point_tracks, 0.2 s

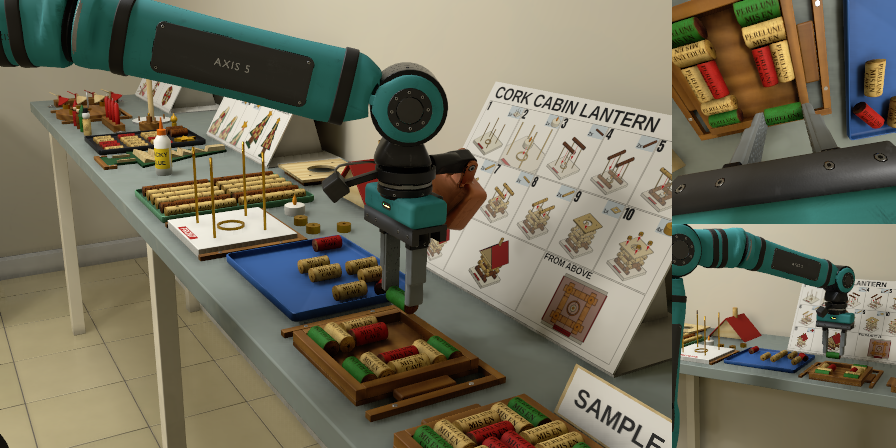R 80 77 953, 0 95 31, -45 -28 85, 43. Camera 431, 0 -95 -31
0: (403.7, 191.0, 0.915)
1: (415.0, 295.7, 0.926)
2: (387.6, 277.5, 0.980)

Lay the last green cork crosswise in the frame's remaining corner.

0: (404.5, 191.8, 0.915)
1: (415.4, 295.9, 0.927)
2: (389.2, 279.0, 0.977)
